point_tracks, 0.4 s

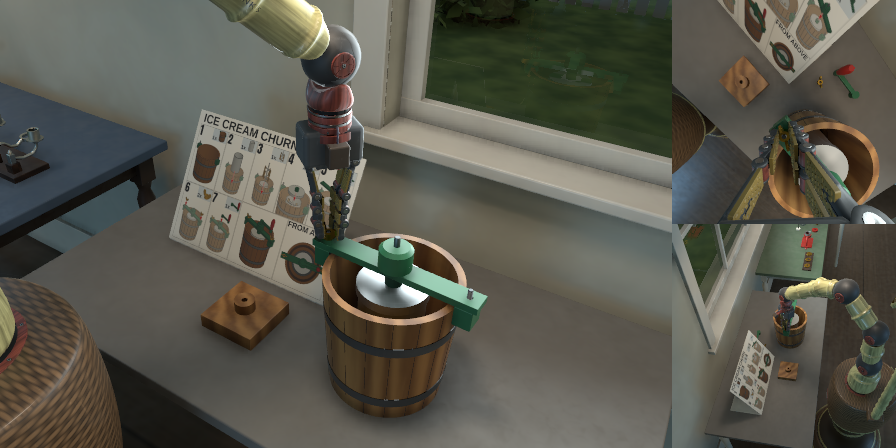R -13 1 967, -2 82 57, 95 -17 28, 15. Base. Camera 809, 2 -83 -56
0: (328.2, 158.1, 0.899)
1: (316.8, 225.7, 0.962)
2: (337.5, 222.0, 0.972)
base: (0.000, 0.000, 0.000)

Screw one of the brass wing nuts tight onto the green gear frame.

0: (328.7, 157.8, 0.899)
1: (321.3, 223.7, 0.967)
2: (333.7, 223.4, 0.968)
